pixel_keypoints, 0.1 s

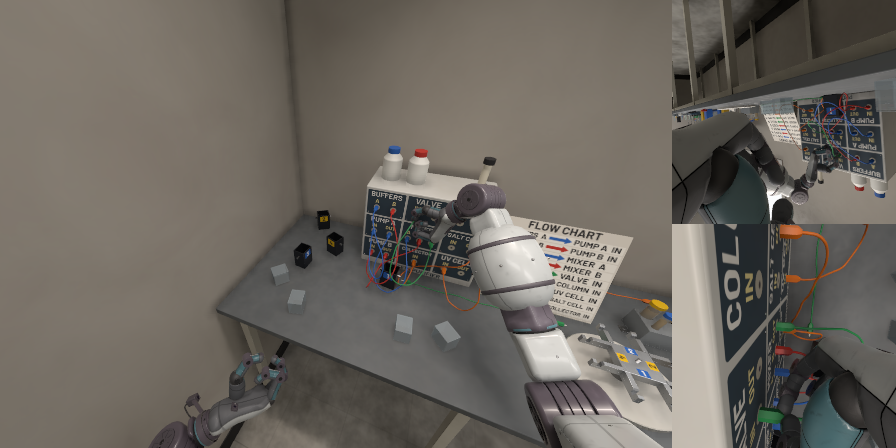R 257 -14 837, -61 -24 76, 13 91 40, 0, tips 21 49 132, 31 67 137, 9 55 86. L -161 317 594, 38 -92 7, -86 -38 -35, 7, tips 24 -39 133, 26 -77 135, 9 -54 93. Base. Camera 1537, 0 -82 -58

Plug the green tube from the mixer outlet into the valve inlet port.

R608503508576486508576494508t504509497i499486492m500500500 L414765503426691501440695505t500501500i500500500m500500500 B500500500
